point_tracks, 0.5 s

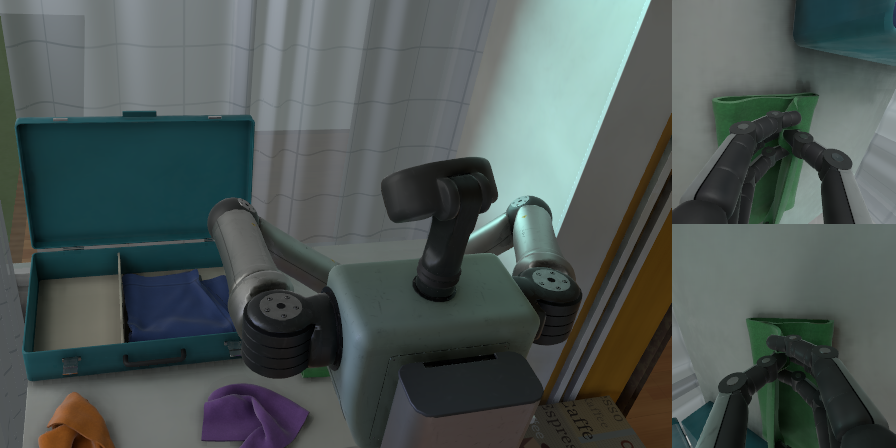R 146 296 1777, -16 38 91, 19 92 -35, 1, tips 0 -6 144, 23 -9 140, 0 13 147, -23 -4 143. L -56 299 1737, -24 40 89, -18 -92 36, 2, tips 0 8 145, 23 9 140, 0 -11 147, -23 2 144. Base. Camera 1320, 13 -80 -59
0: (405.3, 329.3, 1.667)
1: (392.6, 337.1, 1.780)
2: (394.3, 345.1, 1.773)
3: (0.000, -0.006, 0.144)
4: (0.023, -0.009, 0.140)
5: (0.000, 0.013, 0.147)
6: (-0.023, -0.004, 0.143)
10: (323.3, 332.3, 1.630)
11: (311.6, 340.7, 1.741)
12: (313.0, 349.3, 1.733)
13: (0.000, 0.008, 0.145)
14: (0.023, 0.009, 0.140)
15: (0.000, -0.011, 0.147)
16: (-0.023, 0.002, 0.144)
base: (0.000, 0.000, 0.000)

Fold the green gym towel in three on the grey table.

0: (405.5, 337.0, 1.670)
1: (392.5, 342.8, 1.784)
2: (394.2, 350.6, 1.778)
3: (0.000, 0.019, 0.128)
4: (0.023, -0.010, 0.139)
5: (0.000, -0.009, 0.139)
6: (-0.023, -0.010, 0.140)
10: (323.9, 339.7, 1.630)
11: (311.7, 346.3, 1.741)
12: (313.1, 354.4, 1.734)
13: (0.000, -0.018, 0.128)
14: (0.023, 0.010, 0.140)
15: (0.000, 0.007, 0.139)
16: (-0.023, 0.012, 0.139)
